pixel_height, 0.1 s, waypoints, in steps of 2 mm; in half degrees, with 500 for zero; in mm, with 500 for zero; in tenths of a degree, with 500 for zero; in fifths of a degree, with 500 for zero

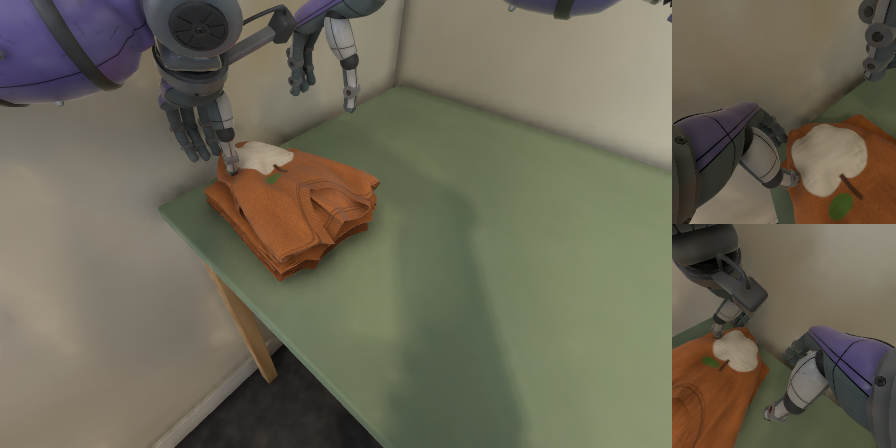R -18 172 418, -1 100 0, -79 -1 61, 76, tips 15 2 125, 21 94 127, 4 92 125, -12 92 121. L -163 240 366, 4 100 -4, 67 -5 -74, 46, tips 15 -16 125, 21 -77 125, 4 -77 125, -12 -78 122. Base. Head 6 46. Camera 1126, 0 72 70, 100 0 0

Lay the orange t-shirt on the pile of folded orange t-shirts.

R322091477500500499493t500507500i500501499m500497500r500499500 L220157441500499500501t500500500i500500500m500499500r500500500 B500500500 E499500
